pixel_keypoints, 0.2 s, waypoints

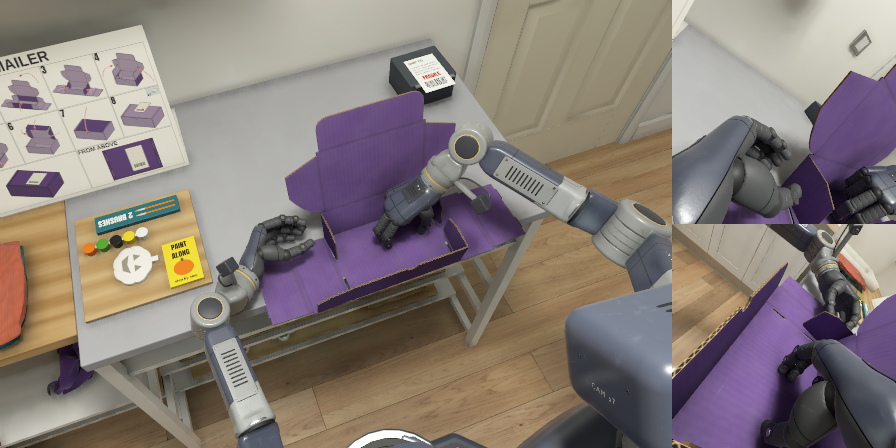R 136 22 1063, 1 56 83, -93 31 -19, 57, tips 16 10 124, 24 83 125, 6 81 125, -10 41 64, -22 39 59. L -62 19 1023, 92 -21 33, 36 77 -52, 30, tips 15 -24 124, 21 -69 125, 4 -70 125, -12 -70 122, -28 -71 109. Base. Camera 1715, -2 -56 -83

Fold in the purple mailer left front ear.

R573467512583511510551528512t498501500i500499500m500502501r500500499l500500500 L390559477457555476448520480t500501500i500500500m501500500r500500500l500500500 B500500500
